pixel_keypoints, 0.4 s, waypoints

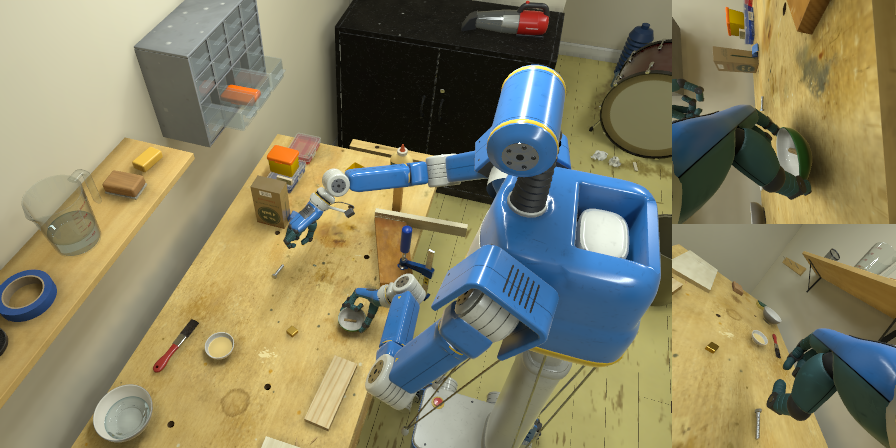R -114 66 1633, -22 78 59, -76 24 -60, 10, tips 18 29 106, 18 65 108, 6 43 74. L 49 279 1637, -50 81 31, 59 58 -55, 50, tips 16 -2 125, 15 -90 126, 7 -44 65. Base. Camera 1436, -2 -66 -75

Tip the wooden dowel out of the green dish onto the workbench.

Rt500501500i500500499m500500500 L534590494521646501509627496t499486501i501515500m500500498 B500500500
